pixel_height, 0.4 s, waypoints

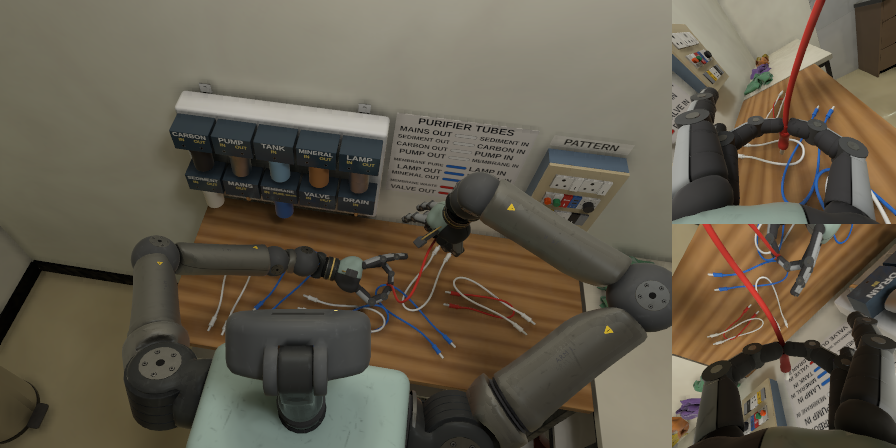R 240 960 615, -7 97 25, -63 -24 74, 0, tips 0 -11 129, 23 77 145, 0 7 131, -23 77 146. L 162 1153 595, 97 15 -21, -26 51 -82, 1, tips 0 12 129, 23 -79 145, 0 -7 130, -23 -79 145. Base. Camera 1329, 1 83 56, 100 -2 0

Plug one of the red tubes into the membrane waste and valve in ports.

R435237369500501500499t500511493i500500500m500483489r500500500 L392284176500500501499t500490493i500500500m500517489r500500500 B500500500
